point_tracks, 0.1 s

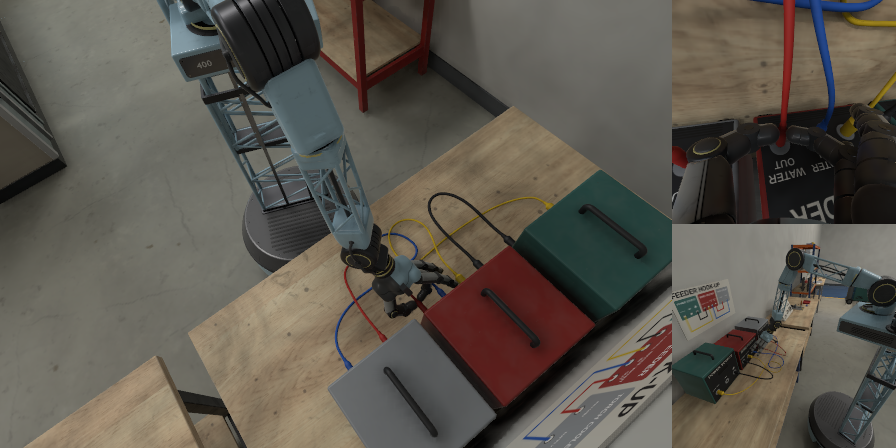R 212 200 1020, 57 56 60, 71 -70 -2, 7, tips 0 -18 160, 30 95 176, 0 12 161, -30 94 176. Base. Camera 1952, -11 -46 -88
0: (395.1, 278.4, 0.948)
1: (413.5, 304.1, 1.021)
2: (421.0, 296.8, 1.020)
3: (0.000, -0.018, 0.160)
4: (0.030, 0.095, 0.176)
5: (0.000, 0.012, 0.161)
6: (-0.030, 0.094, 0.176)
base: (0.000, 0.000, 0.000)

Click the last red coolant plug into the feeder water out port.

0: (397.3, 280.4, 0.945)
1: (416.7, 305.1, 1.017)
2: (422.3, 299.6, 1.017)
3: (0.000, -0.001, 0.148)
4: (0.030, 0.095, 0.177)
5: (0.000, -0.011, 0.146)
